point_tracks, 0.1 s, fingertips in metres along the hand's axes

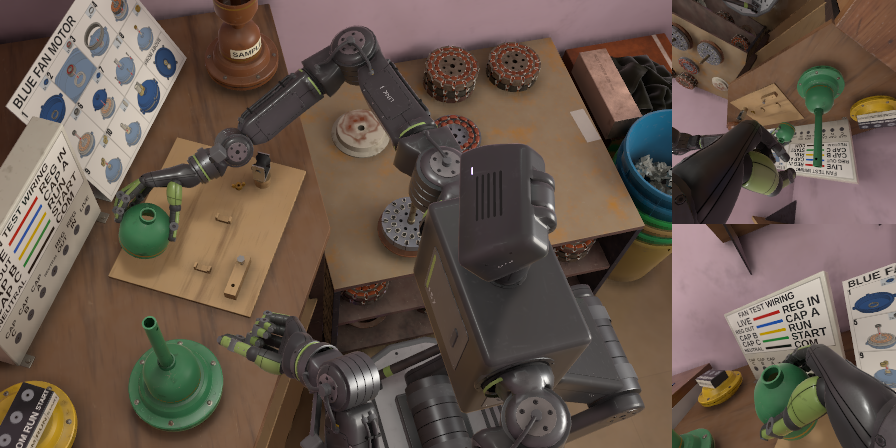R -357 2 1478, -34 94 -3, -93 -34 -12, 88, tips 15 -7 124, 21 95 125, 4 96 125, -13 96 121, -28 90 109. L -155 170 1157, -95 -24 18, -18 0 -98, 3, tips 15 -34 124, 16 -60 126, 6 -44 74, -10 -40 66, -21 -39 60. Base. Camera 1433, 3 -51 -86
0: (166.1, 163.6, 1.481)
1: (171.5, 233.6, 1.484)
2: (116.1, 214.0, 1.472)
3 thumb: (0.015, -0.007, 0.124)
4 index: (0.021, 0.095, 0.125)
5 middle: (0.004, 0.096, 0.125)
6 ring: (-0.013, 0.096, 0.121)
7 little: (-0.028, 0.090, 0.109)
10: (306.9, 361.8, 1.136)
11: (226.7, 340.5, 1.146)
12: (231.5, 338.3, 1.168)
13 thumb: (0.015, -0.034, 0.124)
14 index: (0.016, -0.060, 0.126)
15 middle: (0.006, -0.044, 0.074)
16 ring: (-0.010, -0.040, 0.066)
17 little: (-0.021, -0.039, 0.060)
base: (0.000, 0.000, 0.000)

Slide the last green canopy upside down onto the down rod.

0: (168.7, 164.1, 1.471)
1: (167.1, 233.3, 1.475)
2: (119.6, 214.1, 1.460)
3 thumb: (0.014, 0.013, 0.127)
4 index: (0.020, 0.084, 0.126)
5 middle: (0.004, 0.088, 0.124)
6 ring: (-0.013, 0.092, 0.122)
10: (307.2, 361.5, 1.136)
11: (226.9, 340.2, 1.146)
12: (231.7, 338.0, 1.168)
14 index: (0.015, -0.060, 0.126)
17 little: (-0.021, -0.039, 0.059)
